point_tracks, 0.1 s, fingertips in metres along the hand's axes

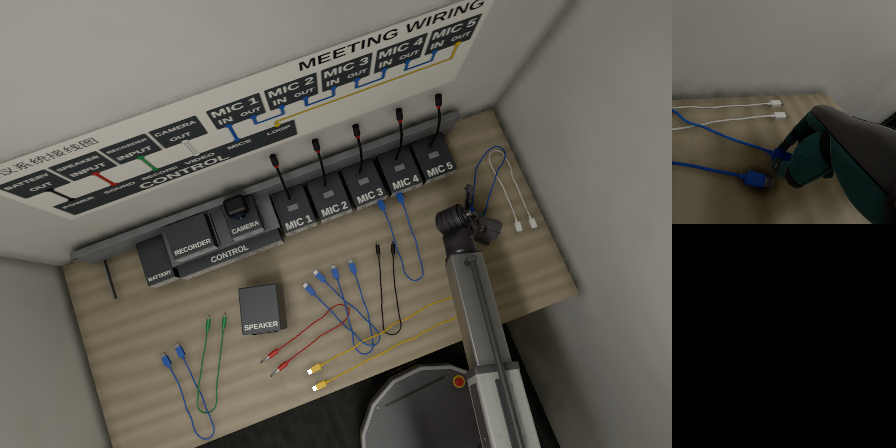R 423 -10 1382, 12 -15 98, 92 38 -5, 0, tips 15 36 122, 16 61 122, 7 32 76, -8 29 71, -16 29 62. Base. Camera 1404, 0 -18 -98
0: (490.3, 225.9, 1.264)
1: (478.6, 218.2, 1.383)
2: (485.1, 220.9, 1.382)
3 thumb: (0.015, 0.036, 0.122)
4 index: (0.016, 0.061, 0.122)
5 middle: (0.007, 0.032, 0.076)
6 ring: (-0.008, 0.029, 0.071)
7 little: (-0.016, 0.029, 0.062)
base: (0.000, 0.000, 0.000)

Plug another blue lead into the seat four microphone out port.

0: (480.9, 232.0, 1.261)
1: (472.2, 224.1, 1.379)
2: (478.3, 227.7, 1.378)
3 thumb: (0.020, 0.067, 0.106)
4 index: (0.022, 0.031, 0.109)
6 ring: (-0.009, 0.029, 0.068)
7 little: (-0.015, 0.030, 0.064)
